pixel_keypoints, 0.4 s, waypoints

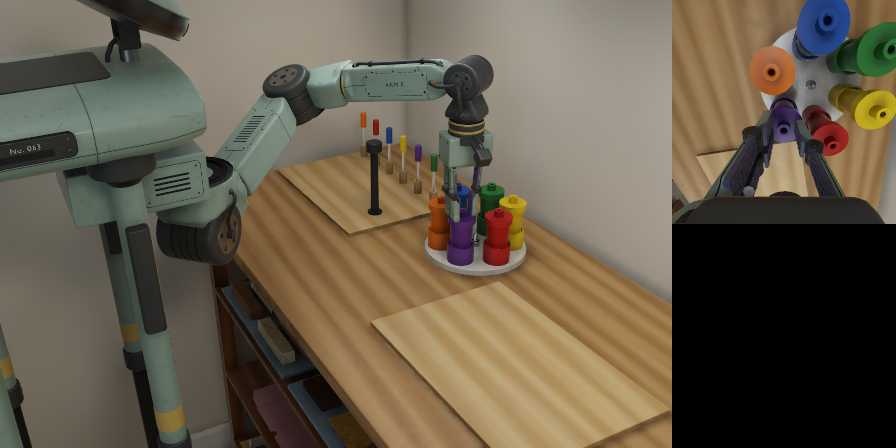R 236 -32 1412, 3 89 46, 96 -15 22, 27. Base. Camera 747, -3 -89 -45

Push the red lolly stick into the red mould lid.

R624345497609440496635433497 B500500500
